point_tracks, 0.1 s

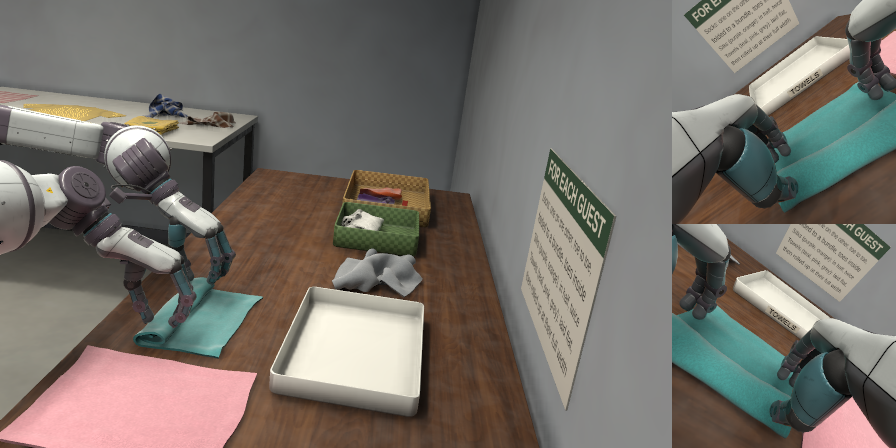R -311 158 1123, 4 95 32, 100 -1 -9, 32, tips 21 32 153, 30 84 154, 6 84 155. L -277 102 1291, 4 95 30, -98 -3 22, 32, tips 21 -31 153, 30 -84 154, 6 -84 154. Base. Camera 1402, 9 -94 -33
0: (151.8, 248.9, 1.084)
1: (146.7, 311.7, 1.125)
2: (175.1, 311.7, 1.120)
3: (0.021, 0.032, 0.153)
4: (0.030, 0.084, 0.154)
5: (0.006, 0.084, 0.155)
10: (193.8, 216.7, 1.254)
11: (188.1, 272.0, 1.296)
12: (211.8, 273.3, 1.285)
13: (0.021, -0.031, 0.153)
14: (0.030, -0.084, 0.154)
15: (0.006, -0.084, 0.154)
base: (0.000, 0.000, 0.000)

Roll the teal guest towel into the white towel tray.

0: (141.4, 251.0, 1.089)
1: (138.8, 314.1, 1.129)
2: (166.9, 313.1, 1.124)
4: (0.030, 0.084, 0.155)
10: (184.3, 218.9, 1.258)
11: (181.2, 274.2, 1.301)
12: (204.6, 274.6, 1.289)
13: (0.021, -0.032, 0.153)
14: (0.030, -0.083, 0.154)
